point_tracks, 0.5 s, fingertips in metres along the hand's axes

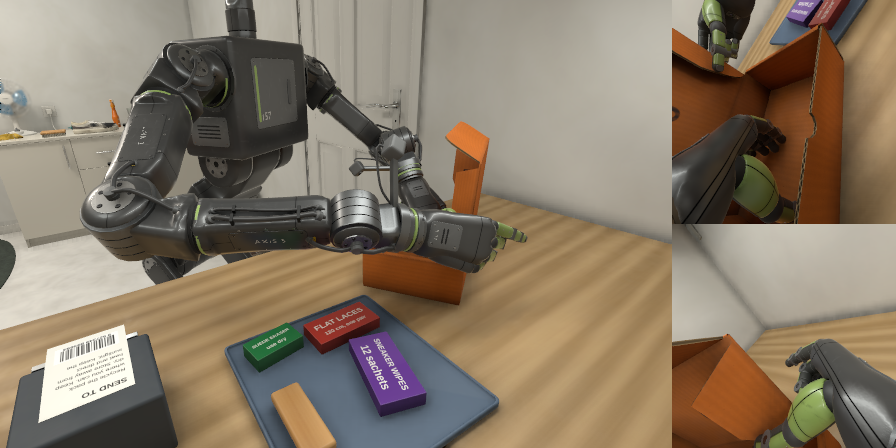R 226 10 555, 61 3 79, 77 21 -60, 65, tips 16 -9 123, 15 99 126, 6 43 74, -10 41 66, -21 39 60. L 173 47 756, 17 91 39, -23 -35 91, 74, tips 12 -1 124, 21 -94 125, 4 -87 125, -12 -90 121, -27 -91 109. Base. Camera 349, -3 -93 -38
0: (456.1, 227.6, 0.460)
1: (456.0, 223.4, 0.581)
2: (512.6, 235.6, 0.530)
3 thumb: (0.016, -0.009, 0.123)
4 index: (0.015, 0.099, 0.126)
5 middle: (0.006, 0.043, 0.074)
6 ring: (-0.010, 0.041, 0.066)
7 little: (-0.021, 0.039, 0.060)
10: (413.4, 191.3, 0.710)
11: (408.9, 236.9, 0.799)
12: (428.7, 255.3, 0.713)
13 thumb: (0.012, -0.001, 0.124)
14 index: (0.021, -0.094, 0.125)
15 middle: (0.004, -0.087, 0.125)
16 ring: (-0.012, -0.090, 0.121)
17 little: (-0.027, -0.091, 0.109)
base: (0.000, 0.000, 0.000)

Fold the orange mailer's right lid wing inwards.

0: (453.5, 234.1, 0.445)
1: (442.6, 228.4, 0.569)
2: (497.2, 237.4, 0.531)
3 thumb: (0.016, -0.003, 0.125)
4 index: (0.015, 0.098, 0.125)
5 middle: (0.006, 0.044, 0.074)
10: (413.5, 200.6, 0.720)
11: (409.9, 245.2, 0.805)
12: (426.5, 261.6, 0.733)
13 thumb: (0.015, -0.011, 0.125)
14 index: (0.021, -0.086, 0.126)
15 middle: (0.004, -0.088, 0.125)
17 little: (-0.027, -0.092, 0.108)
